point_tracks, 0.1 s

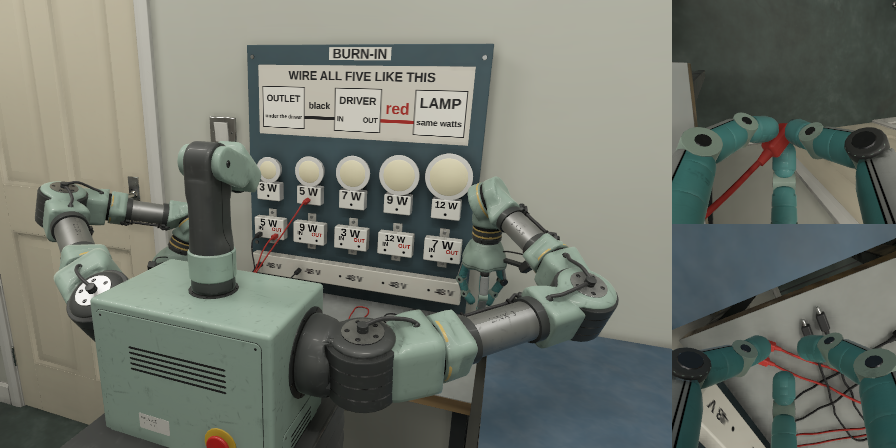R 317 170 1049, 3 92 38, -95 14 -26, 24, tips 0 -20 147, 17 10 147, -17 10 147. L -454 196 1204, -44 88 15, -86 -38 -33, 8, tips 0 10 144, 11 -7 145, -12 -6 145. Base. Camera 583, 2 -96 -28
0: (484.1, 250.9, 1.003)
1: (487.8, 298.5, 1.054)
2: (470.5, 302.1, 1.043)
3: (0.000, -0.020, 0.147)
4: (0.017, 0.010, 0.147)
5: (-0.017, 0.010, 0.147)
10: (173.5, 259.2, 1.186)
11: (149.3, 299.0, 1.199)
12: (160.4, 302.6, 1.209)
13: (0.000, 0.010, 0.144)
14: (0.011, -0.007, 0.145)
15: (-0.012, -0.006, 0.145)
base: (0.000, 0.000, 0.000)

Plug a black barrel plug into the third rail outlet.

0: (484.3, 251.1, 1.003)
1: (488.0, 298.6, 1.055)
2: (470.6, 302.2, 1.043)
10: (187.0, 265.8, 1.171)
11: (159.4, 304.4, 1.181)
12: (166.9, 307.7, 1.188)
13: (0.000, 0.006, 0.142)
14: (-0.010, -0.002, 0.133)
15: (0.009, -0.001, 0.132)
